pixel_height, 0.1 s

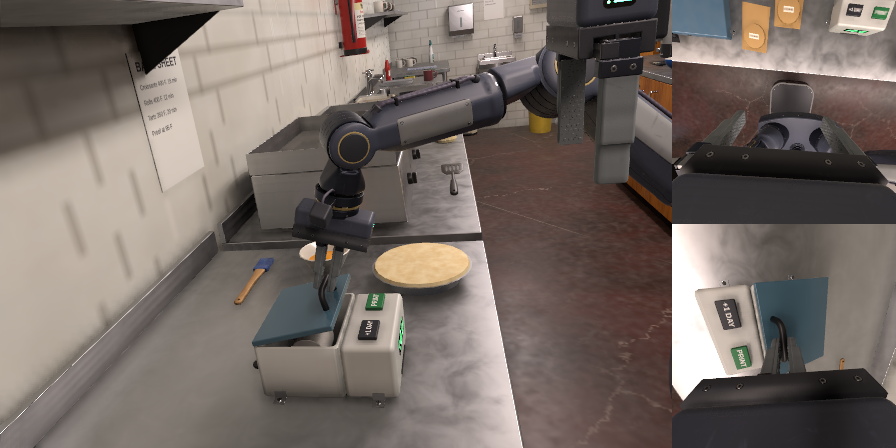R -63 353 690, -27 96 5, -94 -27 18, 10. L 190 112 401, 0 100 0, 19 0 98, 110. Camera 507, -5 35 93, 99 13 0

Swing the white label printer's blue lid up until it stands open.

R311266179502499509497 L586145395
